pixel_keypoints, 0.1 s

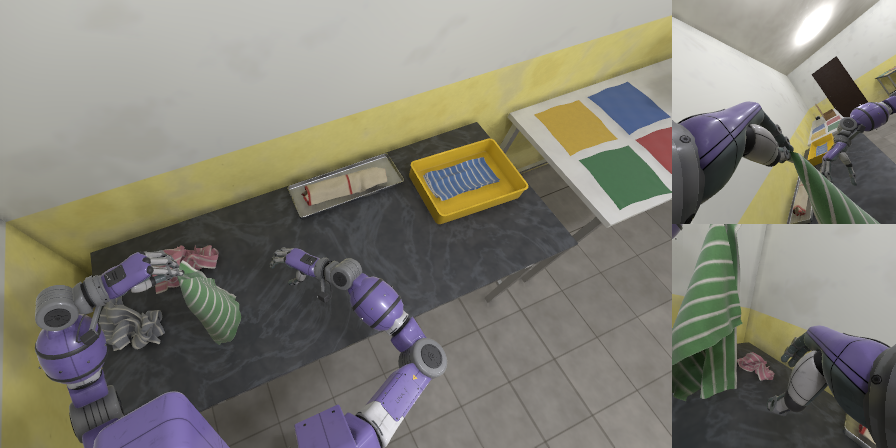R -160 148 1100, -57 42 71, -68 -73 -11, 60, tips 15 9 124, 21 84 125, 4 84 125, -13 85 122. L -366 111 831, 57 4 82, -61 70 38, 0, tips 14 -46 123, 21 -53 126, 4 -46 125, -12 -47 121. Base. Camera 1308, 0 -49 -87

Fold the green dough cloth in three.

R465550505455589503435557502t500499500i500500500m500500500r500500500 L285576502338578499343571498t506466480i497524488m501510494r500499500 B500500500
